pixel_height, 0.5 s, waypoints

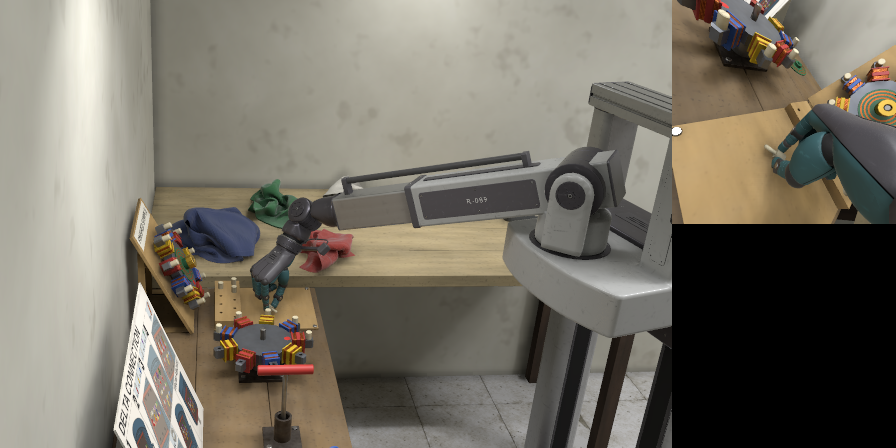R -90 968 1723, 1 100 1, -74 1 -67, 0, tips 15 38 122, 16 62 122, 6 33 77, -8 30 70, -17 31 62. Base. Camera 986, 3 40 92, 100 -7 0

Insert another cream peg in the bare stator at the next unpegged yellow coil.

R273303017501568501500t501504499i501496499m500500500r500500499l501500501 B500500500
